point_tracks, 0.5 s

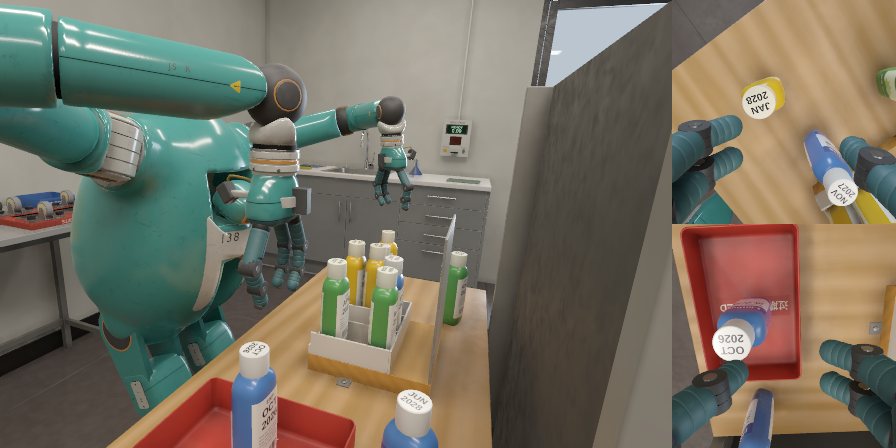R -81 81 488, -5 97 24, 35 -21 92, 46, tips 0 -32 145, 12 31 147, -12 31 146. L 155 -61 1015, 7 95 31, 53 22 -82, 63, tips 0 45 146, 12 -35 147, -12 -35 147. Base. Camera 441, 5 -97 -23
0: (273.6, 194.1, 0.460)
1: (259.3, 295.2, 0.458)
2: (284.7, 277.0, 0.519)
3: (0.000, -0.032, 0.145)
4: (0.012, 0.031, 0.147)
5: (-0.012, 0.031, 0.146)
10: (391.2, 155.6, 0.978)
11: (402.8, 203.1, 0.981)
12: (382.6, 197.8, 1.049)
13: (0.000, 0.045, 0.146)
14: (0.012, -0.035, 0.147)
15: (-0.012, -0.035, 0.147)
base: (0.000, 0.000, 0.000)

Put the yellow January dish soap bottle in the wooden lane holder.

0: (274.5, 193.4, 0.463)
1: (260.4, 293.9, 0.461)
2: (285.6, 275.8, 0.522)
4: (0.012, 0.030, 0.147)
10: (393.7, 179.5, 1.030)
11: (400.4, 224.4, 1.036)
12: (380.5, 219.9, 1.080)
13: (0.000, 0.034, 0.146)
14: (0.012, -0.031, 0.147)
15: (-0.012, -0.031, 0.147)
